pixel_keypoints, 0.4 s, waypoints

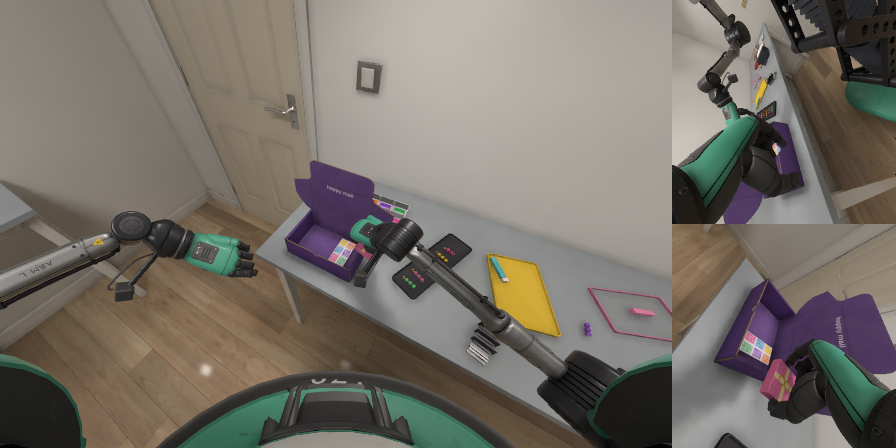R 89 64 622, 28 41 87, -70 -53 47, 34, tips 15 14 124, 15 79 125, 6 45 62, -10 43 56, -22 42 51. L -222 105 534, 16 29 94, -94 -25 24, 26, tips 15 -18 125, 15 -76 125, 6 -43 74, -10 -40 66, -21 -39 60. Base. Head 0 48. Camera 639, 0 -66 -76

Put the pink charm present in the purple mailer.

R475473621491502620480496598t500513498i501486498m500500500r500500501l500500500 L372554500398559502416569498t500500500i500500500m500500500r499500500l501500500 B500500500
